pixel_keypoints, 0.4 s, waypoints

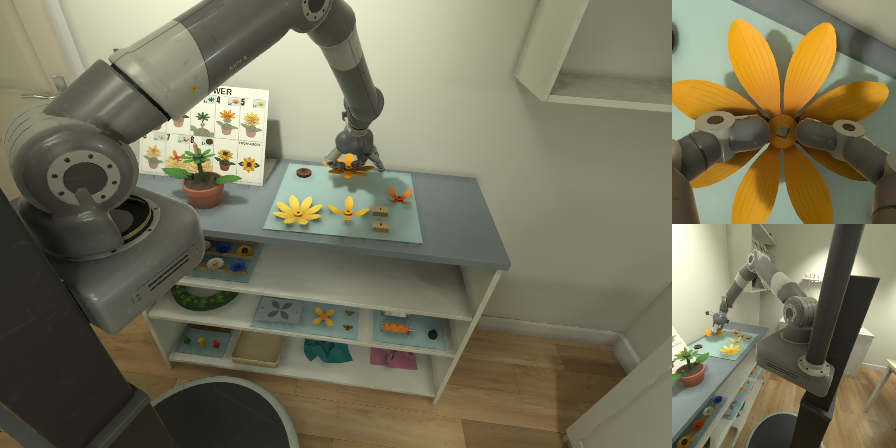R 40 -191 1127, -11 44 89, 96 -18 21, 18, tips 0 -23 158, 30 108 170, 0 19 161, -30 108 169. Base. Camera 608, 5 -79 -62

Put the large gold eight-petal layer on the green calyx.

R515367485506405488513403485t500503499i500499500m500497499r500499501 B500500500
